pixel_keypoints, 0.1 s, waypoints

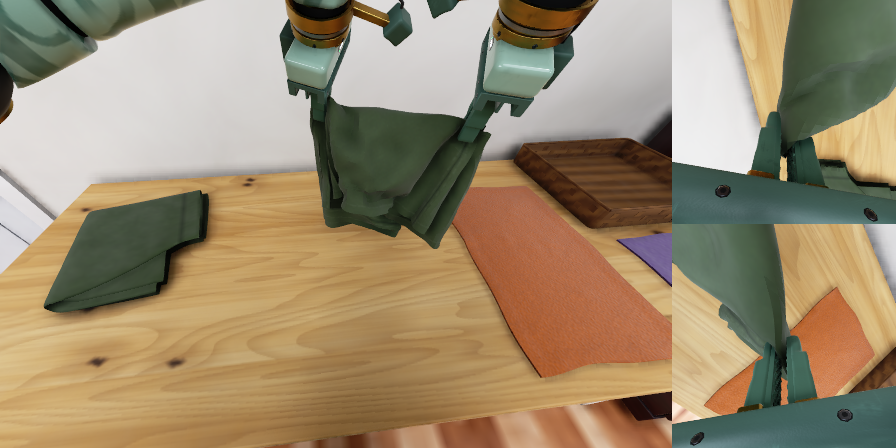R 184 -132 333, 6 40 92, 31 -88 36, 7. L -23 -183 383, -5 29 96, -30 91 -29, 7. Base. Head -6 46. Camera 1236, 0 -70 -72

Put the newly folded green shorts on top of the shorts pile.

R684208485629365492634348484 L496212568492326559497310549 B500500500 E501497
